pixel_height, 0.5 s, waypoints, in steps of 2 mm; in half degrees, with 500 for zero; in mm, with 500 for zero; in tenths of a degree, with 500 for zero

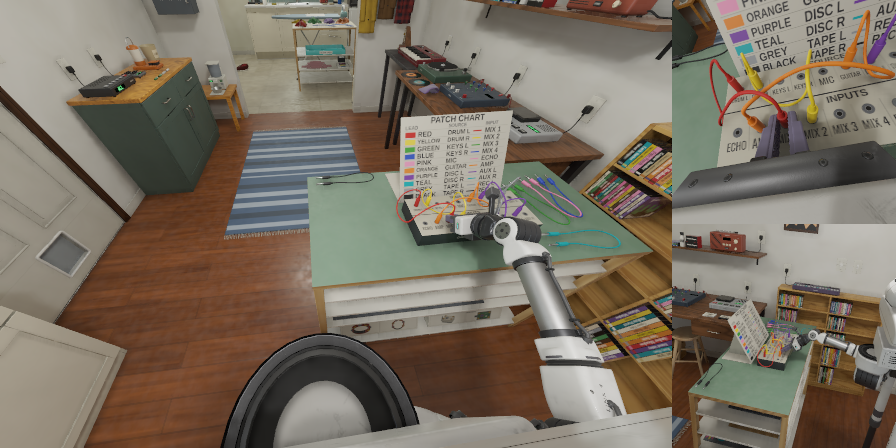R 369 517 485, -11 61 78, 99 0 14, 13. Base. Camera 1357, 0 75 66, 100 0 0

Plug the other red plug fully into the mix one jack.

R452217420500500500515 B500500500
